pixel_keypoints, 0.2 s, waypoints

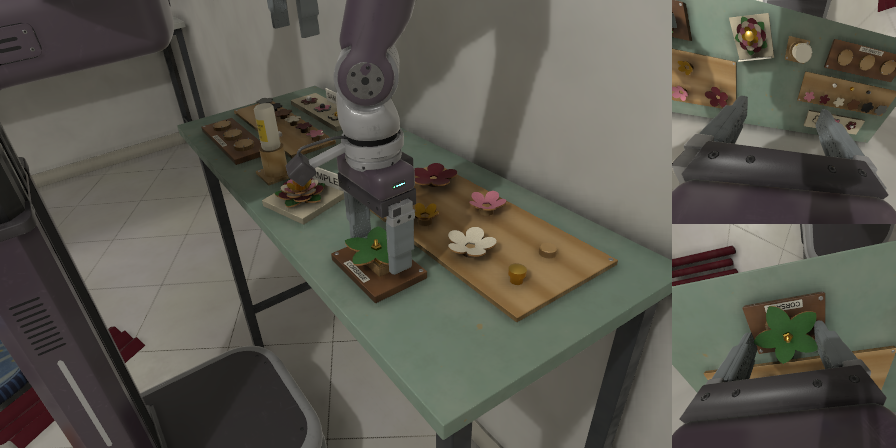R 55 26 644, 10 83 55, -50 -43 75, 79. L -66 -318 799, 11 83 55, -50 -43 75, 94. Base. Camera 423, -11 -83 -55

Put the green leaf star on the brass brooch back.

R536408503564560505522508500 L445106500443193500474207500 B500500500
